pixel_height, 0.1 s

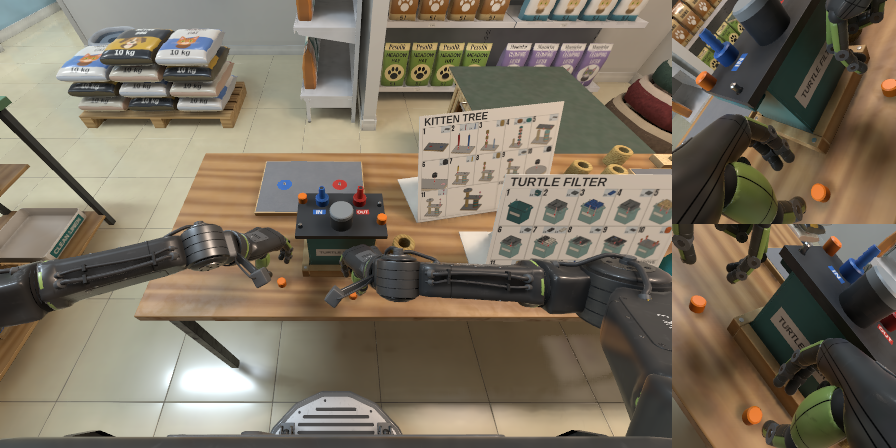R 43 600 300, 0 100 0, -38 0 92, 35, tips 15 22 125, 24 71 125, 6 72 125, -10 40 66, -21 39 59. L -139 588 334, 1 100 0, -57 1 -82, 36, tips 15 -22 125, 24 -72 126, 6 -72 125, -10 -40 66, -21 -39 60. Base. Head 0 52. Camera 681, 0 79 61, 100 0 0

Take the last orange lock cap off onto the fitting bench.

R356268130500500500501t500500500i500501500m500499500r500500500l500500500 L273249147500500501499t500500500i500499500r500500500l500500500 B500500500
